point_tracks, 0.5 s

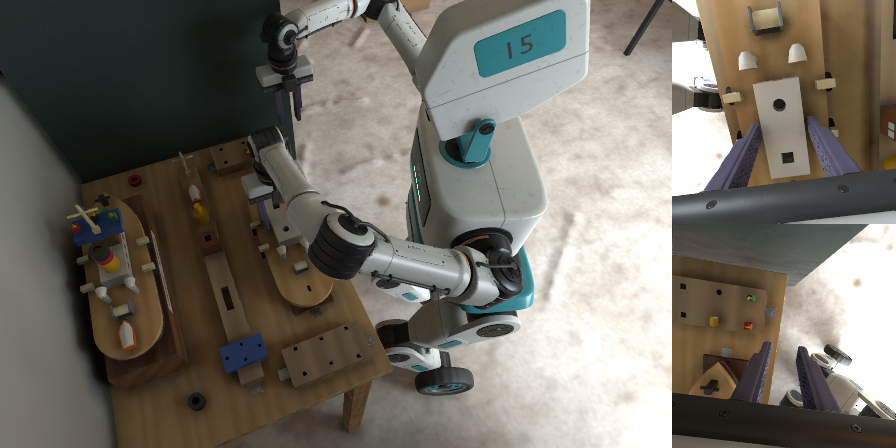R -124 -286 1223, 0 54 84, 92 -33 22, 35. L -133 -14 1107, 1 55 84, -92 33 -20, 64. Base. Camera 1011, 0 -54 -84
0: (284.6, 80.3, 1.122)
1: (278.8, 119.2, 1.217)
2: (298.1, 113.5, 1.229)
10: (274.2, 186.9, 1.007)
11: (263.6, 222.9, 1.099)
12: (296.3, 211.7, 1.116)
base: (0.000, 0.000, 0.000)

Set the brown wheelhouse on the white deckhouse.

0: (284.7, 80.3, 1.122)
1: (278.9, 119.1, 1.217)
2: (298.2, 113.5, 1.229)
10: (264.5, 178.7, 0.975)
11: (251.2, 213.1, 1.071)
12: (288.0, 209.0, 1.080)
